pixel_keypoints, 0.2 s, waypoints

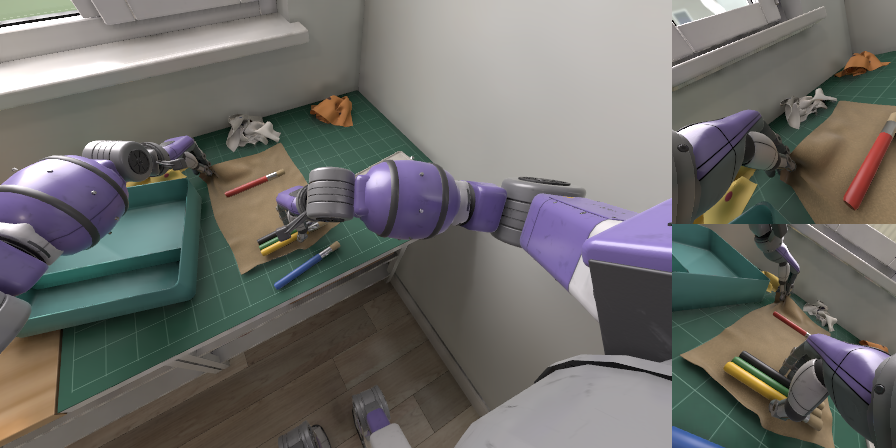R -92 10 568, -7 59 80, -57 -68 45, 40, tips 16 20 124, 21 75 125, 4 74 125, -13 74 121. L -330 -137 648, 15 35 93, 9 93 -36, 0, tips 20 -42 126, 22 -54 127, 6 -41 122, -13 -47 122. Base. Head -23 56. Camera 499, 0 -55 -83

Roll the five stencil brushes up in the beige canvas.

R453445497462512504452493491t500512498i500494499m500496499r500499500 L334372500t500461480i497526488m500503498
